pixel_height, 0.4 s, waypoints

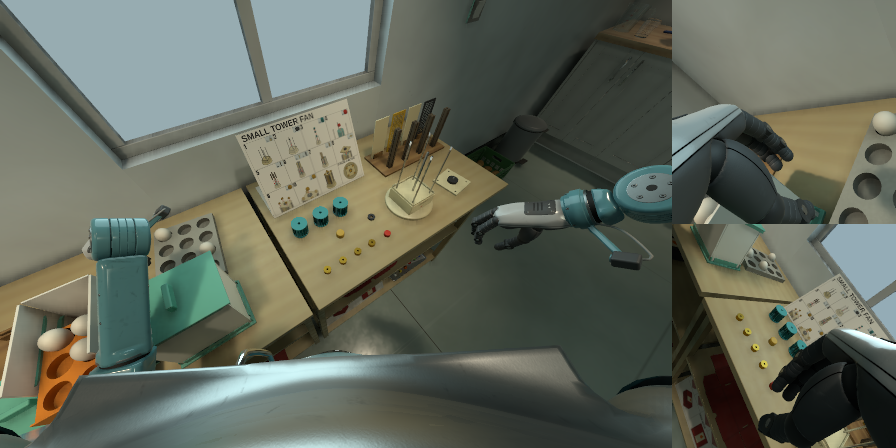R 336 422 249, -2 100 3, -89 -3 46, 25, tips 15 27 125, 21 67 125, 5 67 125. L -484 483 236, -17 98 10, 98 18 -9, 45, tips 15 -17 125, 21 -76 126, 4 -76 126. Base. Head -3 55. Camera 675, 0 82 58, 100 0 0

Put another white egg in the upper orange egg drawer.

R489241253500500500501t500500499i500500500m500500500 L196238100464499485508t500504500i500496500m500496500 B500500500
